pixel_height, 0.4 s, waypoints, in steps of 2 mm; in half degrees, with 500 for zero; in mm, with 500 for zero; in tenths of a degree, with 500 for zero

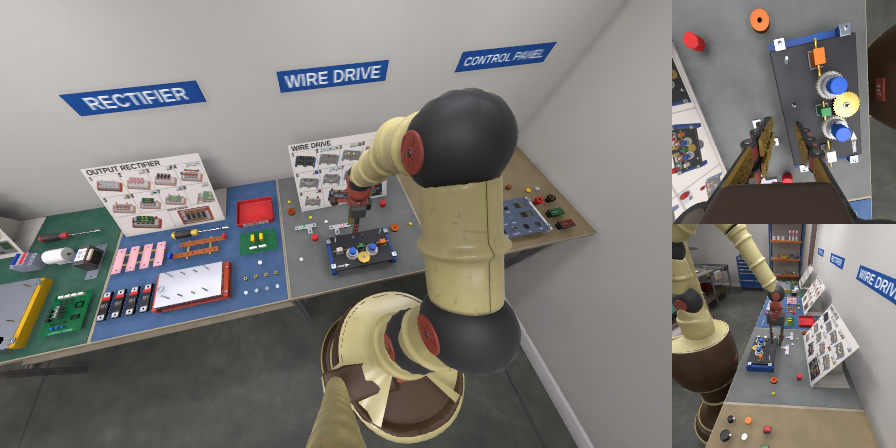R 75 773 450, 1 100 -1, 5 -1 -100, 34. Base. Camera 1730, 0 86 51, 100 0 0

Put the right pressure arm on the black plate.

R341219453501483501500
